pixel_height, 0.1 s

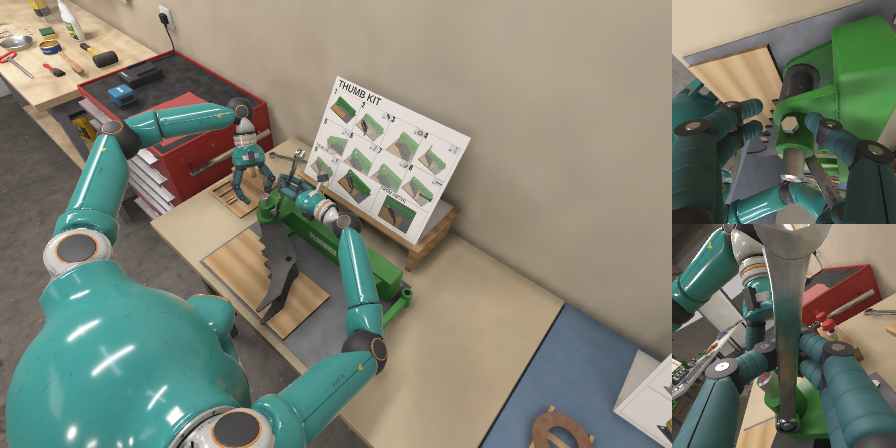R -142 695 756, -73 0 69, 59 51 63, 0, tips 0 -2 143, 12 -1 145, -12 -1 145. L -227 765 770, 12 87 -49, 89 12 43, 39, tips 0 29 145, 12 -28 147, -12 -28 147. Base. Camera 900, 0 75 66, 100 0 0

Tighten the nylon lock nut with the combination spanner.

R281181207502500498500t500520486i500482489m500483490 L255195135500500500500t500500500i500500500m500500500 B500500500
